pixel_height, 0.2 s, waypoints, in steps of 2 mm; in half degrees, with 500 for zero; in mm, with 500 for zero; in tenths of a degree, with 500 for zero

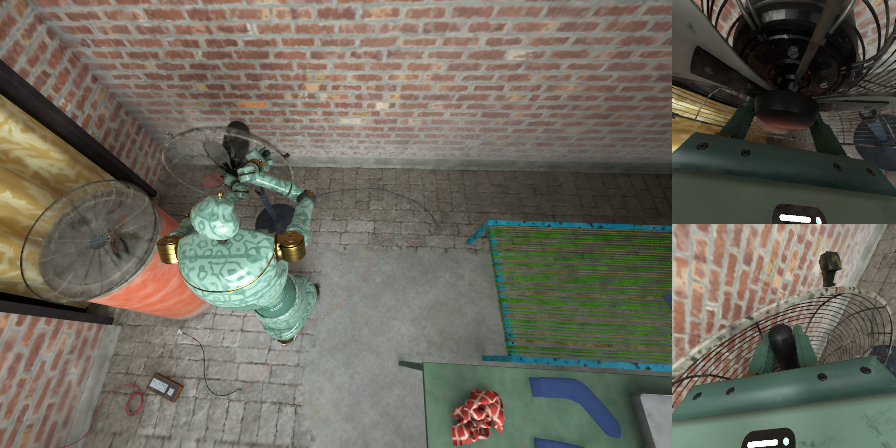R -391 1168 908, 21 41 89, 50 73 -46, 27. L -634 1339 897, -53 38 76, 59 81 0, 72. Base. Camera 2359, -4 91 40, 100 4 0

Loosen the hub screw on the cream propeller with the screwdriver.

R265151596503498500489 L229174511500500500494 B500500500
